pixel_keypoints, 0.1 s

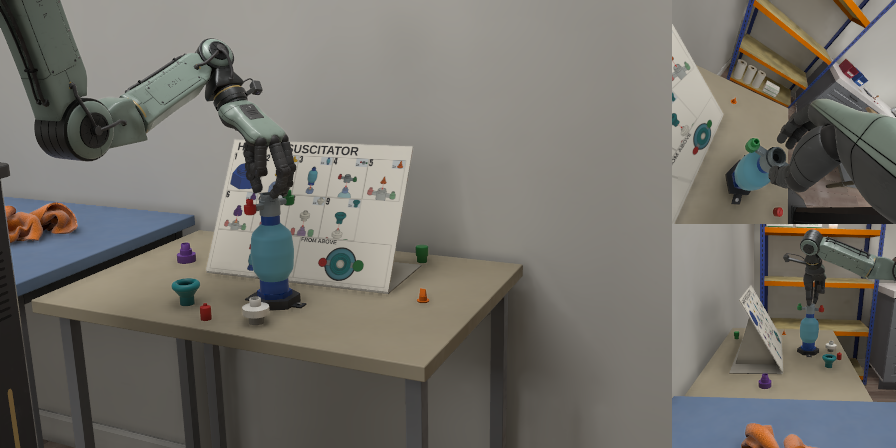R -129 -72 1618, 4 97 25, 70 16 -69, 42, tips 20 26 148, 31 86 150, 9 87 150, -13 49 78. Base. Camera 1328, -4 -97 -25

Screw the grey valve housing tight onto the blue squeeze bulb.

R428346499417438497445442502t500500500i500500500m500500500r500500501
